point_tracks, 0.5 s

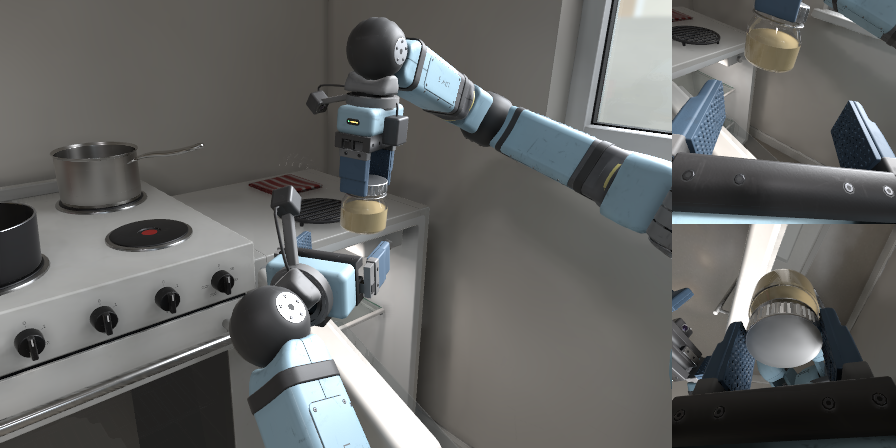R 42 -61 730, -6 93 35, 52 -27 81, 58. L 8 37 647, 41 -35 84, 91 11 -39, 94. Camera 1285, 1 -94 -35
0: (372.1, 91.0, 0.688)
1: (351.2, 185.2, 0.699)
2: (377.8, 173.6, 0.761)
10: (295.4, 299.0, 0.546)
11: (385.2, 259.2, 0.624)
12: (300.2, 246.9, 0.669)

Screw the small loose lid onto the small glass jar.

0: (375.2, 94.7, 0.666)
1: (363.2, 192.3, 0.679)
2: (380.7, 179.5, 0.737)
10: (292.1, 290.1, 0.572)
11: (385.8, 251.4, 0.638)
12: (306.6, 234.3, 0.691)
